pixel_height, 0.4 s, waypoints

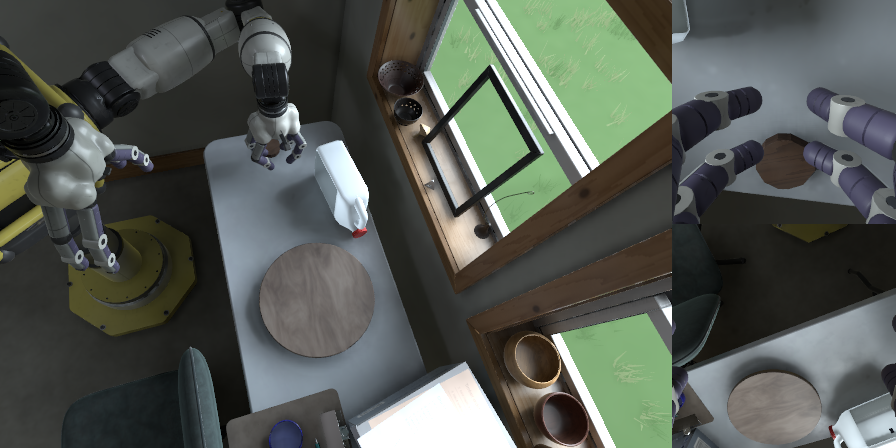R -388 751 345, 0 100 0, 9 0 100, 202, tips 29 -117 235, 29 116 235, -29 116 235, -29 -116 235. L -97 1107 736, 0 100 0, -91 0 -42, 41, tips 30 33 234, 29 -33 235, -29 -33 234, -29 34 235. Camera 1177, 8 91 40, 100 -9 0

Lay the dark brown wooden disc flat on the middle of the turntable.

R113209426 L274151070502500501526t500518500i500482500m500482500r500518500
